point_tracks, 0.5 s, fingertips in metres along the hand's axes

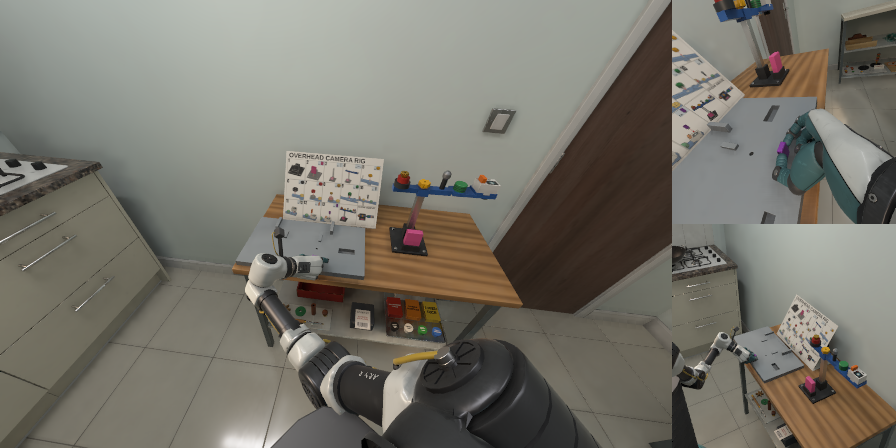R -74 123 799, 7 2 100, 99 10 -7, 6, tips 18 31 107, 18 60 108, 7 44 65, -10 42 58, -21 41 53. Base. Head -41 36. Camera 645, 5 -77 -63
0: (307.8, 262.7, 0.679)
1: (310.6, 257.1, 0.800)
2: (317.7, 257.9, 0.798)
3 thumb: (0.018, 0.031, 0.107)
4 index: (0.018, 0.060, 0.108)
5 middle: (0.007, 0.044, 0.065)
6 ring: (-0.010, 0.042, 0.058)
7 little: (-0.021, 0.041, 0.053)
base: (0.000, 0.000, 0.000)
head: (-0.717, 0.629)

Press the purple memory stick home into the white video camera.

0: (307.9, 263.6, 0.681)
1: (311.1, 258.0, 0.802)
2: (317.2, 258.7, 0.800)
3 thumb: (0.017, 0.033, 0.106)
4 index: (0.019, 0.057, 0.106)
7 little: (-0.021, 0.041, 0.052)
head: (-0.715, 0.629)
